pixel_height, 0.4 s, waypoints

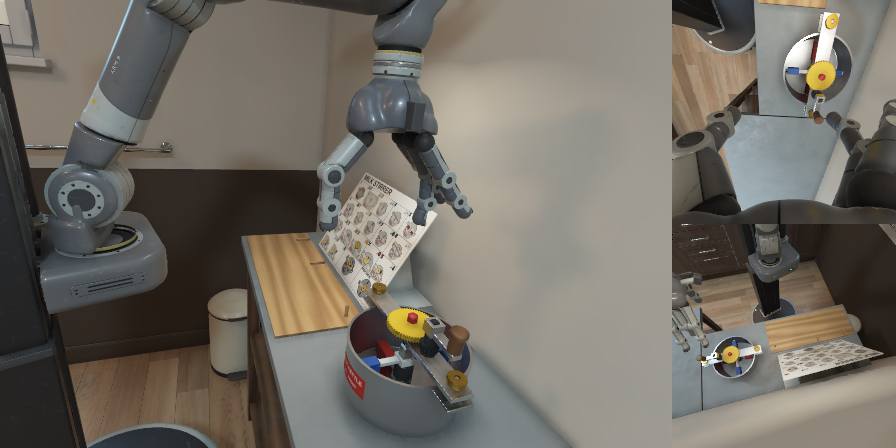R 72 159 475, 0 100 0, 94 0 34, 119, tips 0 -72 176, 30 125 157, 0 70 178, -30 122 159. Camera 525, 3 36 93, 100 -9 0

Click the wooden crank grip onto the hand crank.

done
